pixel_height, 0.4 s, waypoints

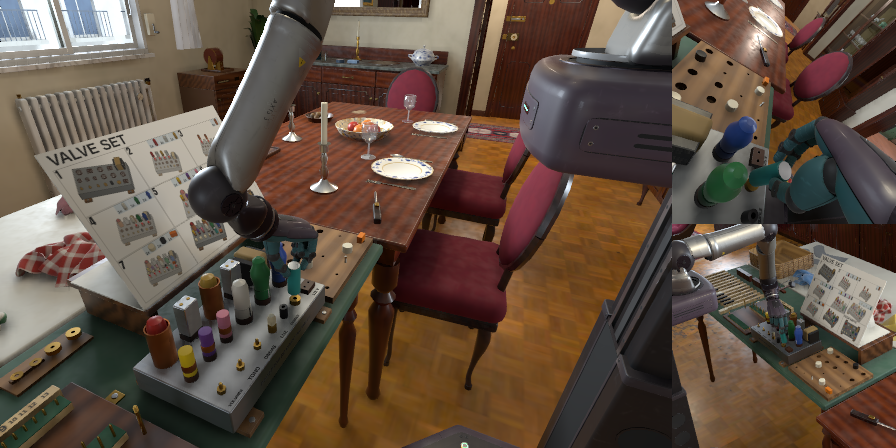R -72 409 569, 9 99 6, 65 -11 76, 18, tips 15 31 124, 24 63 125, 6 64 125, -10 43 56, -22 42 51. Base. Camera 558, 1 49 87, 100 -2 0

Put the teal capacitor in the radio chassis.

R292265150490433486485t500509498i499495499m500494498r500501500l500500500
